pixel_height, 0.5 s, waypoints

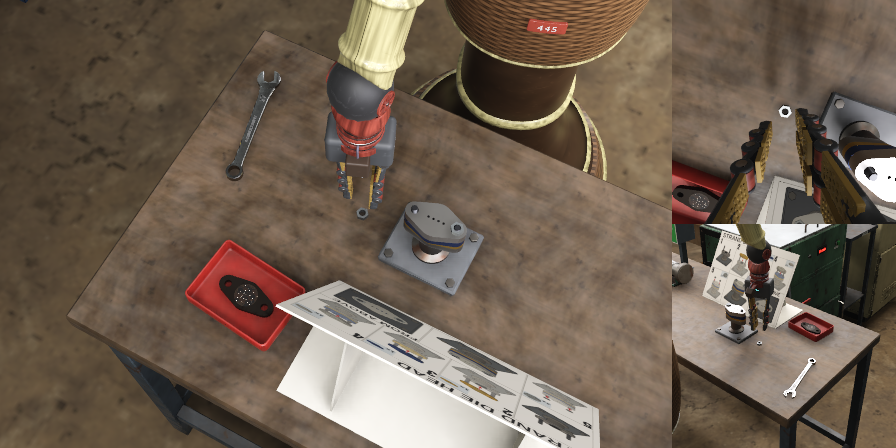R 8 1265 639, 0 100 0, 99 0 -12, 26. Camera 1356, -2 91 42, 100 2 0

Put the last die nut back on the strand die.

R360197057500482501500
